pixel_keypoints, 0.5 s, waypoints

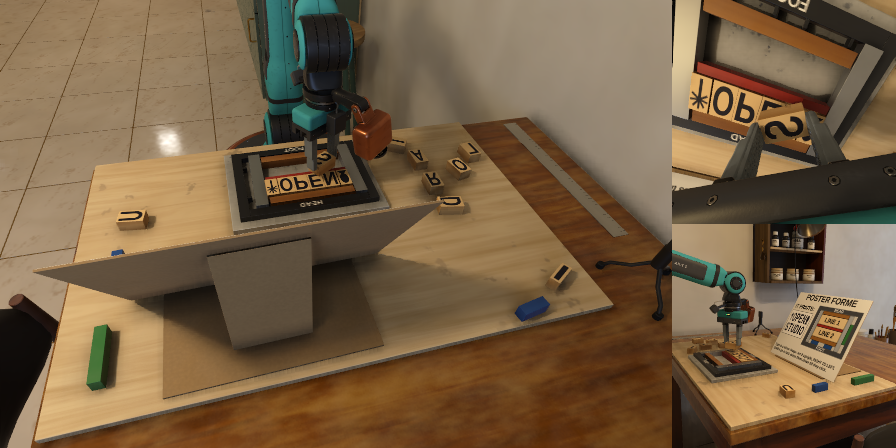R -27 -132 829, -3 70 71, 67 -51 53, 47. Camera 593, 3 -70 -71

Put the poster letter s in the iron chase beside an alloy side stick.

R434306518440399517439377517
